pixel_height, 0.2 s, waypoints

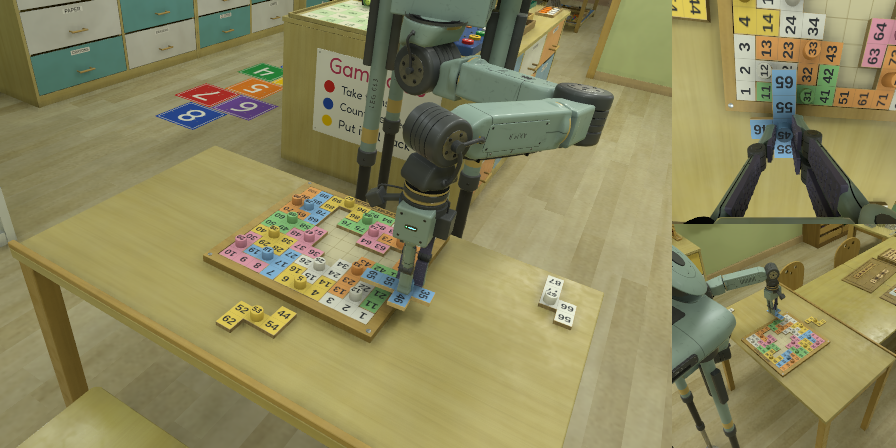R 156 531 645, 0 100 0, 46 0 89, 19. Base. Camera 603, 4 56 83, 100 -8 0

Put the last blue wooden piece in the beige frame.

R392266072500537500492 B500500500
